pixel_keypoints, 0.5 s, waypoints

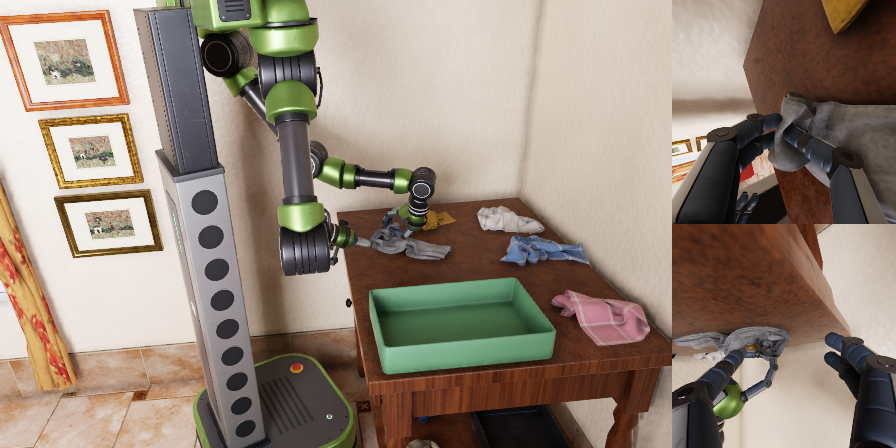R 64 55 1529, 43 17 89, -87 -17 46, 89, tips 0 -54 146, 12 52 147, -12 53 147. L 175 11 1628, -49 30 82, 52 86 0, 0, tips 0 7 141, 12 -10 145, -12 -10 145. Base. Camera 1542, -5 -90 -43

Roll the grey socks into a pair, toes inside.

R503517500537531499503521501t500500500i500500500m500500500 L578490498555509498552501498t500479488i500520489m500521489 B500500500
